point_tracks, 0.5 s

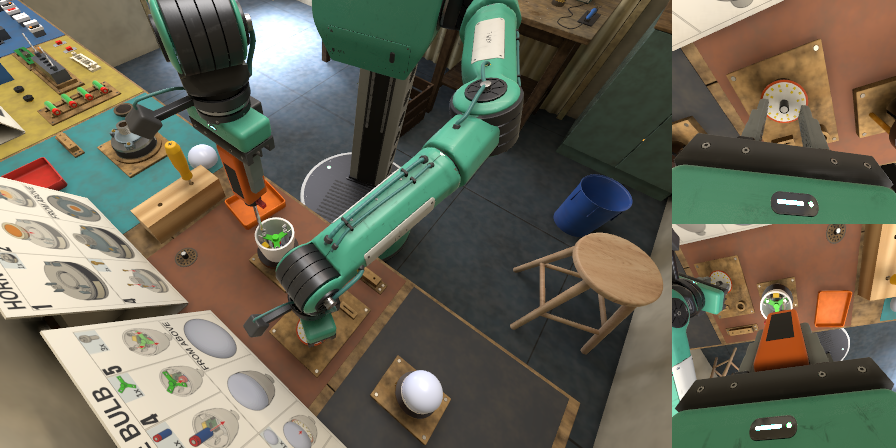R -139 -74 488, -3 56 83, -77 -54 34, 42. L -44 190 604, -4 56 82, -35 -78 52, 40. Base. Camera 657, 3 -56 -83
0: (223.7, 106.7, 0.389)
1: (258.0, 184.4, 0.477)
2: (230.6, 164.7, 0.498)
10: (310.3, 300.4, 0.505)
11: (307.1, 308.9, 0.619)
12: (317.0, 338.7, 0.588)
base: (0.000, 0.000, 0.000)

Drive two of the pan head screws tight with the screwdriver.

0: (227.3, 112.3, 0.399)
1: (258.0, 185.6, 0.490)
2: (235.4, 169.3, 0.507)
10: (310.3, 300.2, 0.505)
11: (307.1, 308.9, 0.619)
12: (317.0, 338.7, 0.588)
